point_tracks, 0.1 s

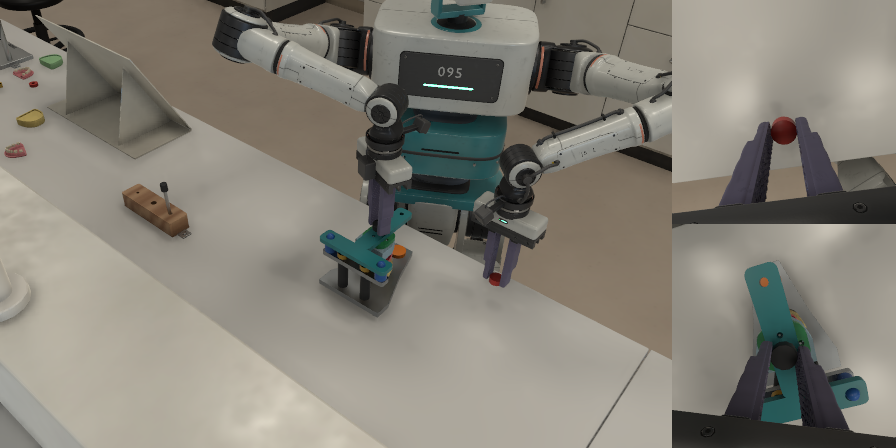R 85 -1 1310, -1 78 63, 43 57 -70, 26. L 317 101 1322, -1 78 63, -76 -41 51, 26. Base. Camera 966, 1 -78 -62
0: (381.8, 171.4, 1.235)
1: (372.9, 215.7, 1.326)
2: (384.0, 229.2, 1.293)
10: (506.1, 227.2, 1.247)
11: (485.8, 269.1, 1.334)
12: (506.2, 279.7, 1.311)
base: (0.000, 0.000, 0.000)

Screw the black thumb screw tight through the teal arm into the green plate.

0: (381.6, 172.6, 1.236)
1: (378.3, 217.7, 1.325)
2: (378.3, 229.2, 1.297)
10: (506.1, 227.2, 1.247)
11: (491.4, 272.2, 1.327)
12: (500.3, 276.8, 1.317)
